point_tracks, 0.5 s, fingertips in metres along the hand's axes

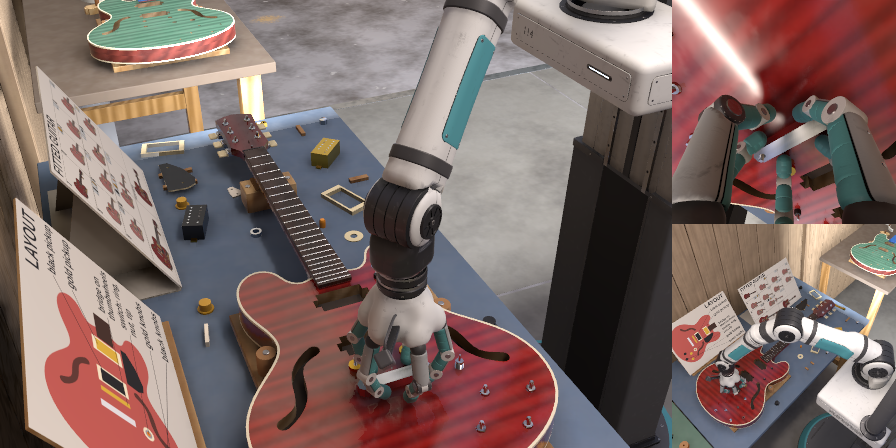R 84 198 983, 4 85 53, -36 -49 80, 59, tips 0 -27 146, 26 -8 146, 25 35 146, -25 34 146, -26 -8 146. Base. Camera 802, -3 -83 -56
0: (400.6, 303.6, 0.919)
1: (413.4, 397.8, 0.952)
2: (387.3, 357.8, 1.015)
3 thumb: (0.000, -0.027, 0.146)
4 index: (0.026, -0.008, 0.146)
5 middle: (0.025, 0.035, 0.146)
6 ring: (-0.025, 0.034, 0.146)
7 little: (-0.026, -0.008, 0.146)
base: (0.000, 0.000, 0.000)

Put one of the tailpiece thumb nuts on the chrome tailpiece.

0: (400.3, 291.0, 0.918)
1: (412.3, 384.0, 0.953)
2: (387.9, 347.8, 1.011)
5 middle: (0.022, 0.031, 0.146)
6 ring: (-0.022, 0.031, 0.146)
7 little: (-0.026, -0.008, 0.147)
